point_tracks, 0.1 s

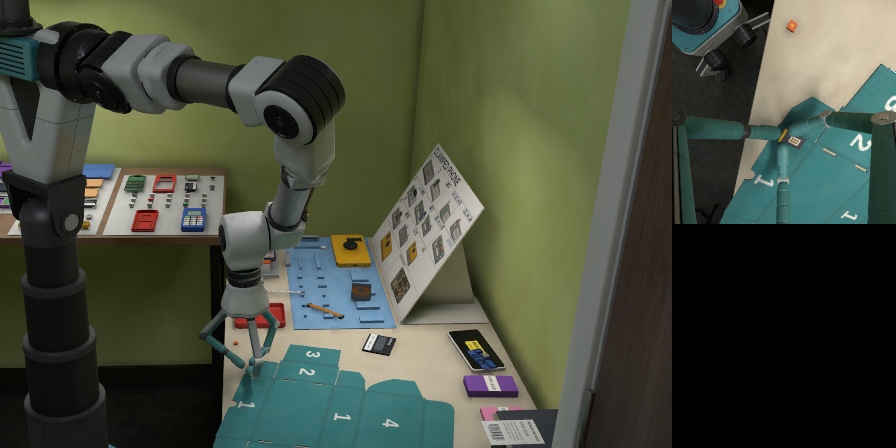R -163 287 1552, -1 92 39, 99 6 -13, 12, tips 0 -11 166, 12 5 166, -12 6 167. Base. Camera 1677, 4 -92 -39
0: (245.0, 320.8, 1.505)
1: (238.9, 376.5, 1.554)
2: (255.9, 378.0, 1.550)
3: (0.000, -0.011, 0.166)
4: (0.012, 0.005, 0.166)
5: (-0.012, 0.006, 0.167)
base: (0.000, 0.000, 0.000)

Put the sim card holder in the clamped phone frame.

0: (243.5, 308.3, 1.520)
1: (241.1, 364.1, 1.568)
2: (251.6, 364.8, 1.566)
4: (0.009, 0.005, 0.166)
5: (-0.009, 0.005, 0.166)
